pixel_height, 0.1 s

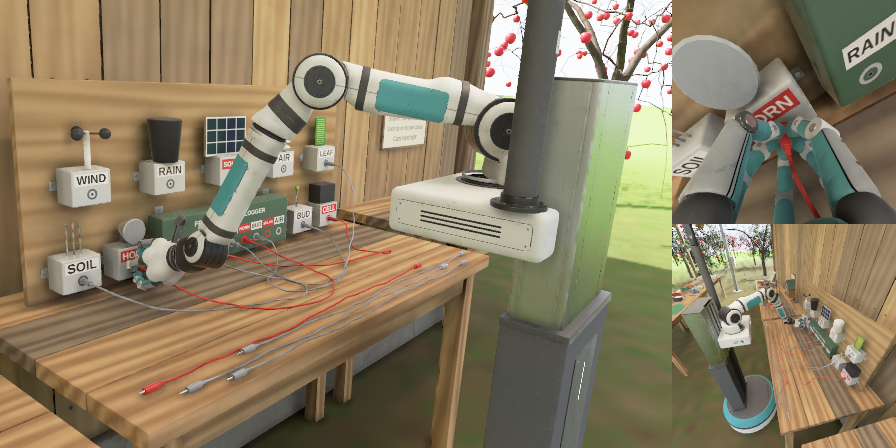R -425 460 1277, -73 39 56, 32 92 -23, 6, tips 0 -12 141, 12 -1 145, 6 9 143, -5 9 143, -10 -1 145. Base. Camera 514, 1 25 97, 100 -6 0

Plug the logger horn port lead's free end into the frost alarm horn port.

R138268054500500500494t500500501i501500500m501500500r502500500l499500500 B500500500
